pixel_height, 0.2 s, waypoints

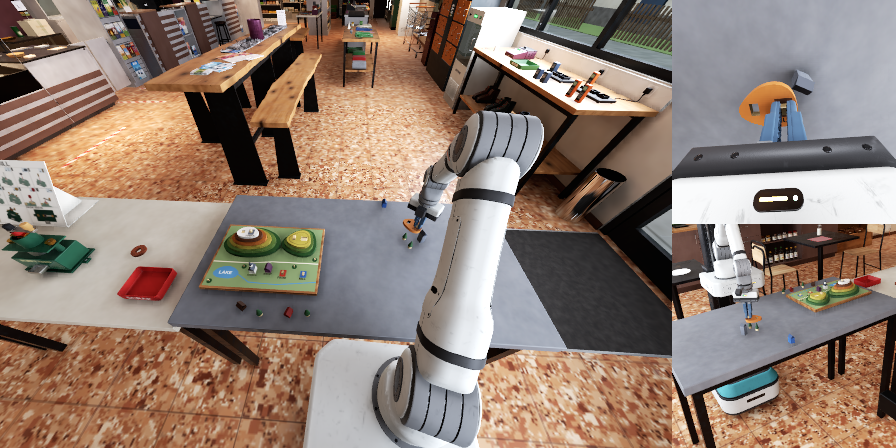R 322 652 587, 1 100 1, 74 0 -67, 7. Base. Camera 746, 0 74 67, 100 0 0

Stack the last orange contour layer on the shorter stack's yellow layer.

R401224094500489501493 B500500500
